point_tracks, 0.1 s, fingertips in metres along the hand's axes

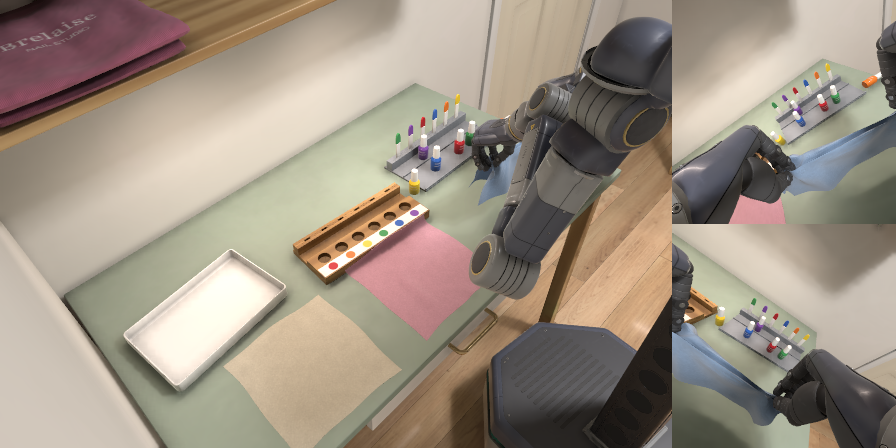R 492 -237 1210, 0 74 67, -66 -50 55, 0, tips 15 37 124, 21 50 125, 2 46 125, -12 46 122, -28 49 109. L 348 -140 1129, 14 65 75, 66 50 -55, 0, tips 14 -41 122, 23 -49 125, 5 -52 126, -12 -47 122, -28 -49 109. Base. Camera 895, -8 -71 -70
0: (557.7, 75.2, 1.129)
1: (546.7, 124.3, 1.205)
2: (539.2, 121.0, 1.216)
3 thumb: (0.015, 0.037, 0.124)
4 index: (0.021, 0.050, 0.125)
5 middle: (0.002, 0.046, 0.125)
6 ring: (-0.012, 0.046, 0.122)
7 little: (-0.028, 0.049, 0.109)
10: (498.4, 116.0, 1.039)
11: (496.6, 161.6, 1.123)
12: (489.0, 157.7, 1.134)
13 thumb: (0.014, -0.041, 0.122)
14 index: (0.023, -0.049, 0.125)
15 middle: (0.005, -0.052, 0.126)
16 ring: (-0.012, -0.047, 0.122)
17 little: (-0.028, -0.049, 0.109)
base: (0.000, 0.000, 0.000)

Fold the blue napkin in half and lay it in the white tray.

0: (558.0, 74.9, 1.130)
1: (547.0, 123.9, 1.206)
2: (539.5, 120.5, 1.217)
3 thumb: (0.019, 0.072, 0.106)
4 index: (0.019, 0.028, 0.115)
5 middle: (0.005, 0.039, 0.120)
10: (497.9, 116.1, 1.039)
11: (496.0, 161.9, 1.123)
12: (488.5, 158.0, 1.134)
13 thumb: (0.019, -0.068, 0.108)
14 index: (0.019, -0.029, 0.115)
15 middle: (0.005, -0.040, 0.120)
16 ring: (-0.012, -0.048, 0.122)
